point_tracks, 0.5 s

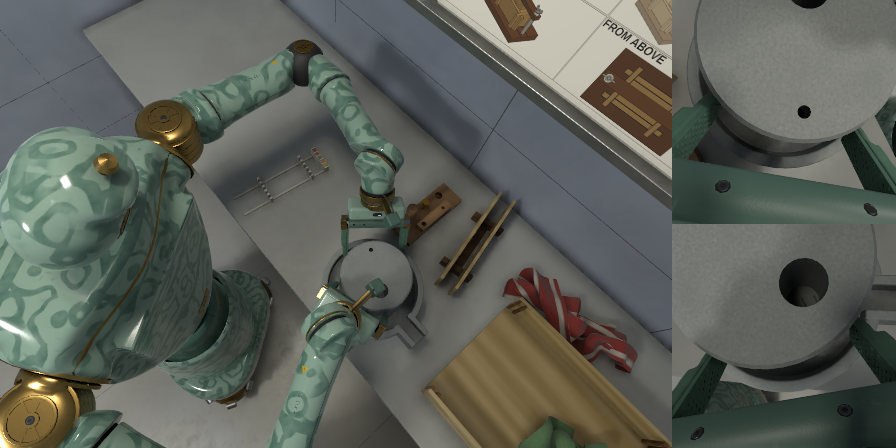R 46 164 825, 26 -3 96, 82 53 -21, 110. L 81 54 869, 0 81 59, -100 2 -2, 110. Base. Camera 982, 2 -40 -92
0: (343.3, 317.0, 0.709)
1: (331.6, 284.6, 0.839)
2: (384.2, 320.4, 0.811)
10: (375.5, 201.4, 0.799)
11: (342.5, 248.5, 0.868)
12: (402.1, 247.2, 0.871)
base: (0.000, 0.000, 0.000)

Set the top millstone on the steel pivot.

0: (343.3, 313.7, 0.718)
1: (333.4, 280.7, 0.846)
2: (384.3, 313.3, 0.820)
10: (372.3, 207.2, 0.804)
11: (339.5, 253.4, 0.870)
12: (396.9, 255.0, 0.870)
